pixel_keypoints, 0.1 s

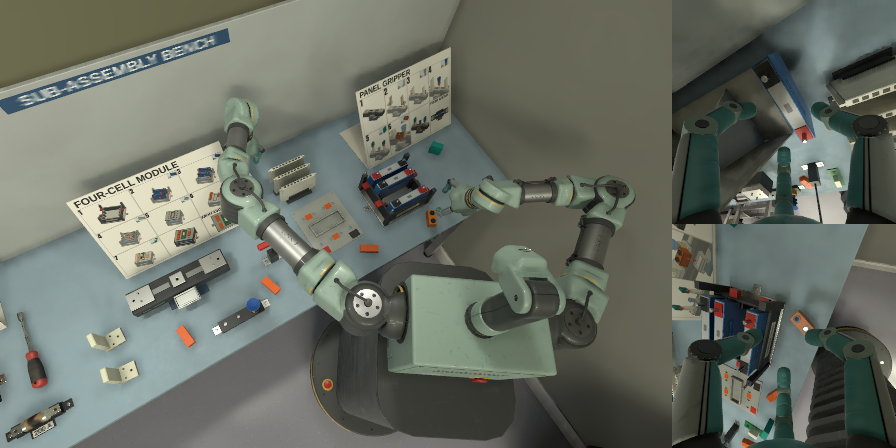R 354 -69 1219, -19 1 98, 18 98 2, 56, tips 0 -36 147, 31 18 146, -31 18 147. L -295 -186 1231, -18 45 87, 81 -44 40, 70, tips 0 43 147, 37 -22 146, -37 -21 147. Base. Camera 1218, 10 -40 -91

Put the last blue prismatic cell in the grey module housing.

R630462500608446500612486500i500501500m500501500 L407379507419407505397421508t500501500i500500500m500500500
